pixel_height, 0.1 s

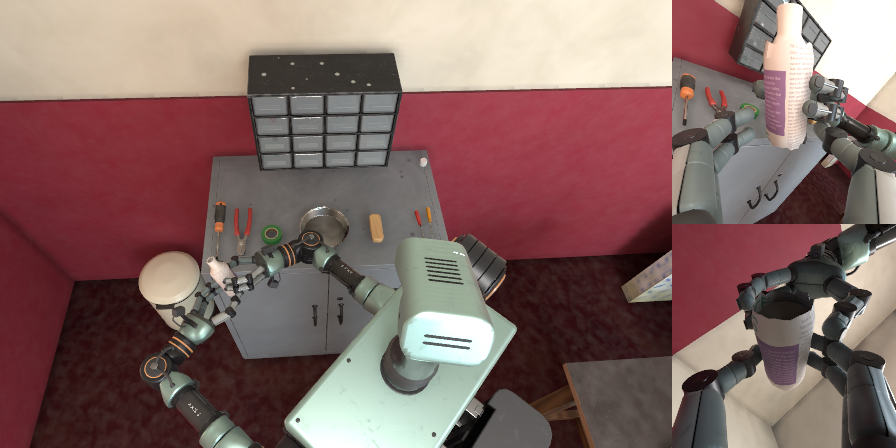R -239 998 482, -86 -16 -48, 50 -41 -76, 39, tips 0 -28 145, 12 28 146, -12 29 146. L -238 1028 458, 52 2 85, 77 -43 -46, 62, tips 0 40 145, 12 -39 146, -12 -39 146. Camera 1167, 3 84 54, 100 -3 0

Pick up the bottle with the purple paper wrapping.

R225276170500500500485t500530487i500474491m500473491 L229287139500500500501t500500500i500500500m500500500
